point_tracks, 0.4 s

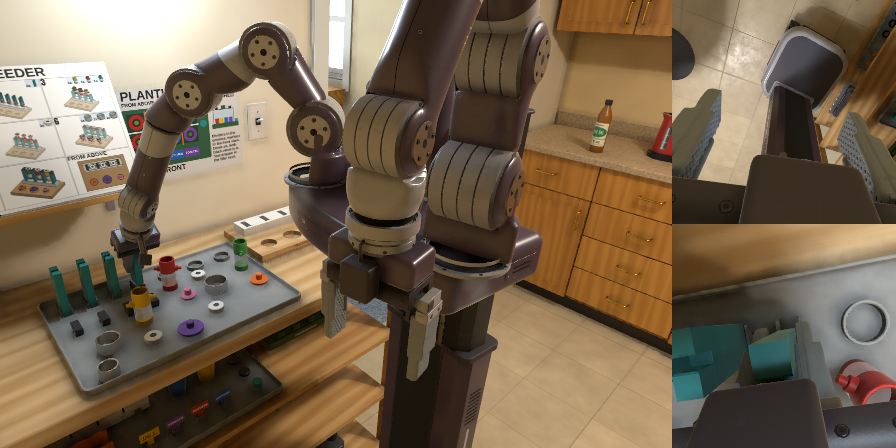R -492 97 1131, -34 65 68, 74 -26 62, 19. L 41 126 497, -2 90 43, -79 -27 54, 94. Base. Camera 1538, 3 -91 -42
0: (135.3, 231.5, 1.050)
1: (124.4, 265.5, 1.119)
2: (140.8, 260.5, 1.143)
10: (380.3, 241.3, 0.446)
11: (331.1, 320.4, 0.528)
12: (421.1, 364.4, 0.466)
base: (0.000, 0.000, 0.000)

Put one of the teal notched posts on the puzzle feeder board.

0: (151.2, 202.9, 1.021)
1: (144.9, 239.1, 1.097)
2: (153.2, 236.7, 1.109)
10: (381.9, 242.1, 0.445)
11: (332.3, 321.1, 0.527)
12: (422.5, 365.5, 0.465)
